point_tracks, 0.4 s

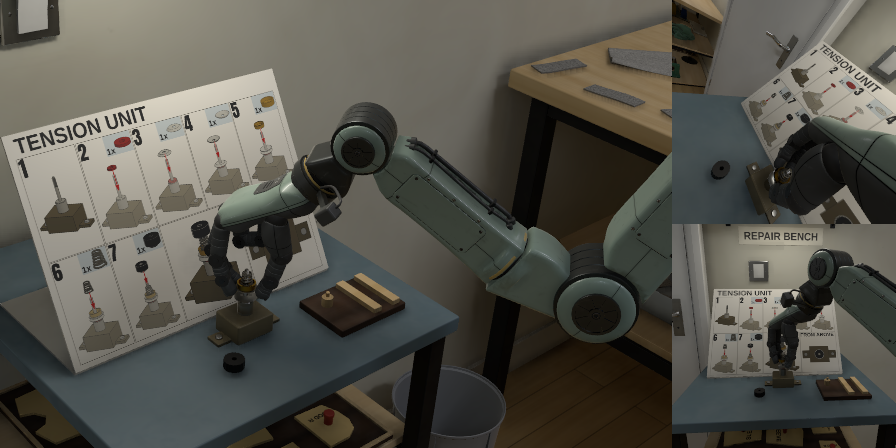R -116 76 1422, -12 86 50, -96 -23 17, 22, tips 20 34 149, 31 75 150, 8 76 150, -13 50 71. Base. Camera 850, 8 -87 -49
0: (253.1, 201.2, 1.362)
1: (261.2, 285.3, 1.418)
2: (230.6, 277.5, 1.425)
3: (0.020, 0.034, 0.149)
4: (0.031, 0.075, 0.150)
5: (0.008, 0.076, 0.150)
6: (-0.013, 0.050, 0.071)
base: (0.000, 0.000, 0.000)

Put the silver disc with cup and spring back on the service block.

0: (252.7, 207.6, 1.366)
1: (255.3, 289.7, 1.424)
2: (235.4, 284.6, 1.428)
3: (0.020, 0.040, 0.148)
4: (0.030, 0.071, 0.149)
5: (0.008, 0.074, 0.150)
